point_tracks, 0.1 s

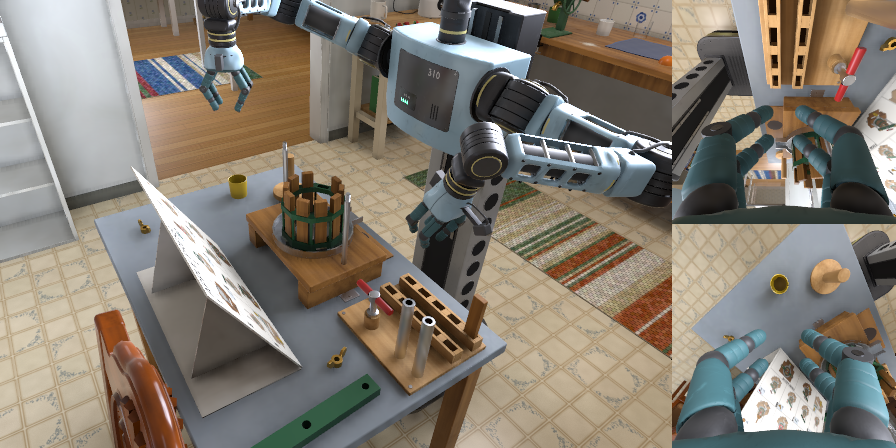R -255 -288 1130, -4 81 58, 100 6 -1, 36, tips 19 -26 131, 19 26 131, -19 26 131, -19 -26 131. L 175 14 909, -24 57 78, -83 31 -47, 22, tips 19 19 131, 19 -19 131, -19 -19 131, -19 19 131. Base. Camera 734, 4 -81 -59
0: (222.3, 49.6, 1.060)
1: (215.6, 100.8, 1.131)
2: (239.0, 102.1, 1.130)
3: (0.019, -0.026, 0.131)
4: (0.019, 0.026, 0.131)
5: (-0.019, 0.026, 0.131)
6: (-0.019, -0.026, 0.131)
10: (454.2, 191.0, 0.815)
11: (418.8, 233.9, 0.899)
12: (435.0, 226.9, 0.919)
13: (0.019, 0.019, 0.131)
14: (0.019, -0.019, 0.131)
15: (-0.019, -0.019, 0.131)
16: (-0.019, 0.019, 0.131)
base: (0.000, 0.000, 0.000)

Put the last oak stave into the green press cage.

0: (222.4, 49.6, 1.060)
1: (215.5, 100.8, 1.131)
2: (239.3, 102.1, 1.130)
10: (504.0, 230.8, 0.768)
11: (457.3, 265.8, 0.857)
12: (473.5, 257.7, 0.877)
14: (0.019, -0.020, 0.131)
16: (-0.019, 0.018, 0.131)
